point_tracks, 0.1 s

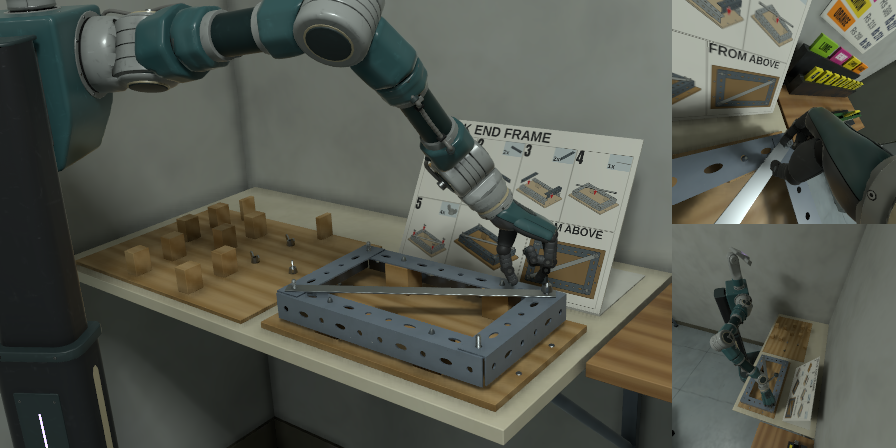R 304 82 1317, 7 94 33, 99 -10 6, 17, tips 15 22 124, 15 65 124, 6 43 74, -10 41 66, -22 39 59. Base. Camera 633, -7 -94 -34
0: (527.8, 202.7, 1.277)
1: (516.2, 276.1, 1.316)
2: (539.1, 273.7, 1.318)
3: (0.015, 0.022, 0.124)
4: (0.015, 0.065, 0.124)
5: (0.006, 0.043, 0.074)
6: (-0.010, 0.041, 0.066)
7: (-0.022, 0.039, 0.059)
base: (0.000, 0.000, 0.000)

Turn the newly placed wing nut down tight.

0: (541.1, 204.8, 1.269)
1: (528.6, 278.6, 1.308)
2: (552.2, 276.1, 1.310)
4: (0.015, 0.069, 0.125)
5: (0.006, 0.044, 0.073)
7: (-0.021, 0.039, 0.059)
base: (0.000, 0.000, 0.003)
